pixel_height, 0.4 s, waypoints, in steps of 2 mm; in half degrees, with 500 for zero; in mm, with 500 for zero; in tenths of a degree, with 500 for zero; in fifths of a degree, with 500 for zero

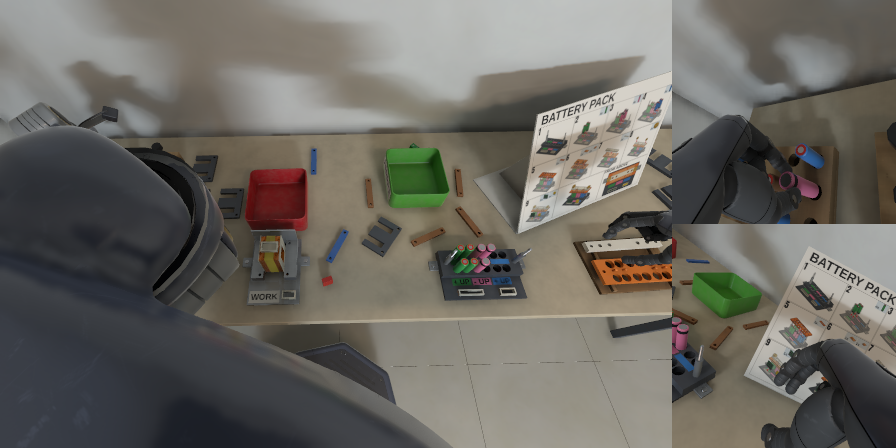R 574 534 250, -32 94 11, -36 -23 90, 40, tips 15 19 125, 24 74 126, 6 74 125, -10 40 66, -21 39 60. L -588 587 520, 0 100 0, 57 0 -82, 5, tips 15 -32 124, 16 -60 125, 6 -44 66, -10 -41 58, -21 -40 52. Base. Head 34 60. Camera 1526, 0 87 49, 100 0 0

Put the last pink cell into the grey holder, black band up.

R621245496500500500499t500500500i500499500m500500500r500500500l501500500 L093133514500503500495t501486495i502513496m500499496r499498498l500498498 B500500500 E500500
